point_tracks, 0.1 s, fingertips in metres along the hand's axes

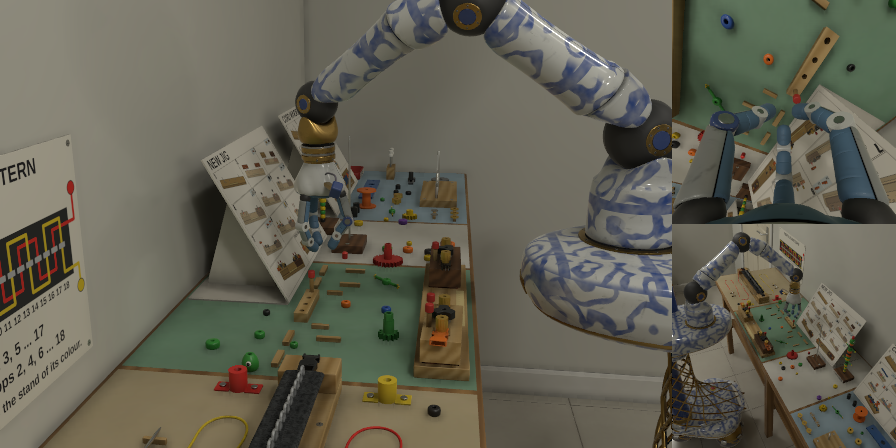R -27 31 1318, 3 96 28, -98 -3 18, 22, tips 0 -19 147, 16 10 147, -16 9 146. Base. Camera 503, -1 -96 -27
0: (318.2, 175.6, 1.285)
1: (331.6, 240.6, 1.314)
2: (308.9, 239.9, 1.322)
3 thumb: (0.000, -0.019, 0.147)
4 index: (0.016, 0.010, 0.147)
5 middle: (-0.016, 0.009, 0.146)
base: (0.000, 0.000, 0.000)

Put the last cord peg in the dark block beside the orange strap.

0: (313.6, 182.5, 1.287)
1: (326.4, 247.4, 1.317)
2: (303.7, 246.4, 1.324)
5 middle: (-0.017, 0.009, 0.146)
